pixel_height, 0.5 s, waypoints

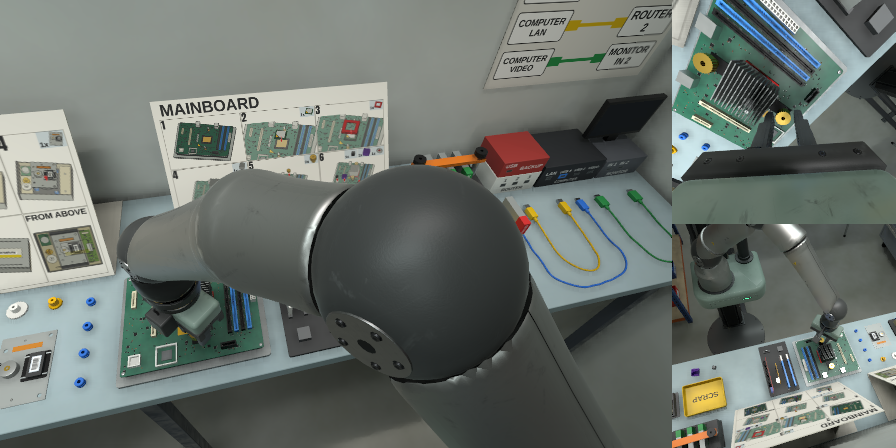R -184 611 267, 0 100 0, 84 0 -54, 28. Base. Camera 668, 5 78 63, 100 -6 0

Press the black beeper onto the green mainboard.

R228308106500493500500 B500500500
